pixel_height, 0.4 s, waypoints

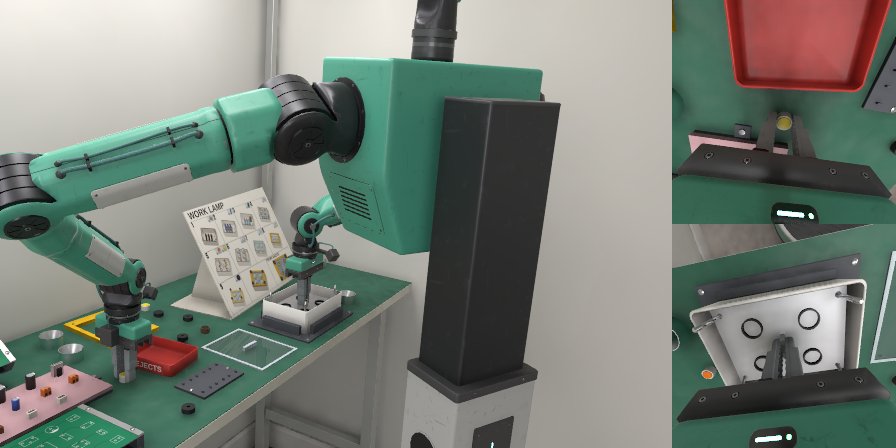R -50 580 1477, 1 100 0, -49 0 -87, 5. L -392 617 1115, 0 100 0, 87 0 -49, 21. Base. Camera 635, 1 24 97, 100 -6 0

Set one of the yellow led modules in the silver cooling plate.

R302299056500500500511 L124371018500500500479 B500500500
